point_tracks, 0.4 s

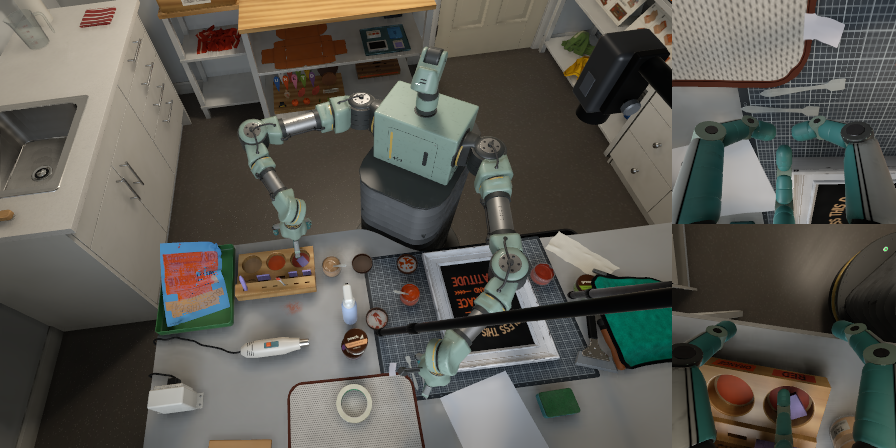R -152 51 1454, -7 39 92, 95 29 -5, 118, tips 0 -67 147, 58 34 147, -58 33 147. L 275 446 1172, 7 53 85, -58 -67 46, 21, tips 0 18 133, 16 -9 132, -16 -9 132. Base. Camera 1280, -7 -53 -84
0: (292.1, 224.2, 1.344)
1: (275.0, 231.4, 1.458)
2: (311.1, 242.6, 1.451)
3: (0.000, -0.067, 0.147)
4: (0.058, 0.034, 0.147)
5: (-0.058, 0.033, 0.147)
10: (435.1, 366.3, 1.071)
11: (424.4, 369.8, 1.182)
12: (433.9, 381.5, 1.163)
13: (0.000, 0.018, 0.133)
14: (0.016, -0.009, 0.132)
15: (-0.016, -0.009, 0.132)
base: (0.000, 0.000, 0.000)

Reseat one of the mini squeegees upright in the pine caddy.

0: (292.4, 224.7, 1.343)
1: (275.3, 231.9, 1.457)
2: (311.5, 243.1, 1.450)
3: (0.000, -0.067, 0.146)
4: (0.058, 0.033, 0.146)
10: (435.0, 366.3, 1.071)
11: (424.3, 369.7, 1.182)
12: (433.9, 381.5, 1.163)
15: (-0.017, -0.009, 0.132)
